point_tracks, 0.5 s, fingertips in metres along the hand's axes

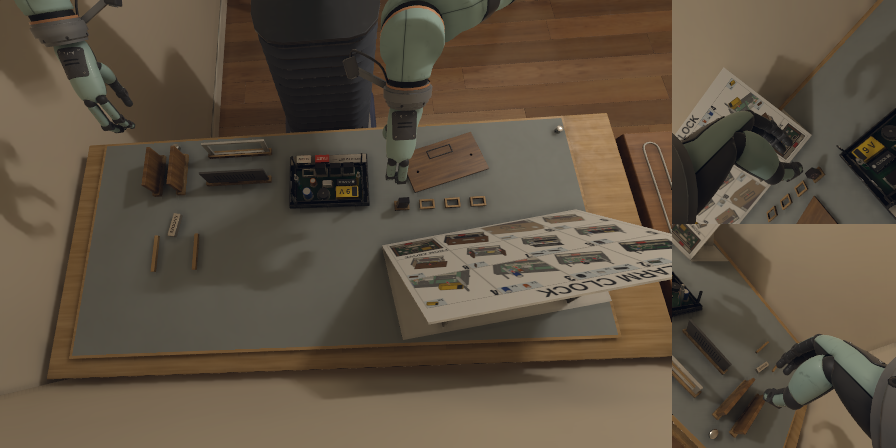R -359 -191 543, 5 26 96, 14 95 -27, 32, tips 13 17 105, 18 61 106, 3 62 105. L 95 -103 543, 5 24 97, -5 -97 24, 24, tips 13 -21 104, 18 -58 105, 4 -58 105. Base. Camera 682, -5 -26 -96
0: (63.8, 57.9, 0.427)
1: (125.8, 98.6, 0.550)
2: (124.6, 124.7, 0.536)
3 thumb: (0.013, 0.017, 0.105)
4 index: (0.018, 0.061, 0.106)
5 middle: (0.003, 0.062, 0.105)
10: (401.3, 125.6, 0.427)
11: (389.3, 151.3, 0.548)
12: (391.7, 175.2, 0.538)
13 thumb: (0.013, -0.021, 0.104)
14 index: (0.018, -0.058, 0.105)
15 middle: (0.004, -0.058, 0.105)
base: (0.000, 0.000, 0.000)

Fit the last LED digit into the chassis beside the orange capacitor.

0: (63.9, 57.7, 0.427)
1: (125.9, 98.5, 0.549)
2: (124.7, 124.6, 0.535)
3 thumb: (0.013, 0.017, 0.104)
5 middle: (0.003, 0.061, 0.105)
10: (418.2, 145.8, 0.458)
11: (403.4, 166.6, 0.580)
12: (406.0, 189.3, 0.569)
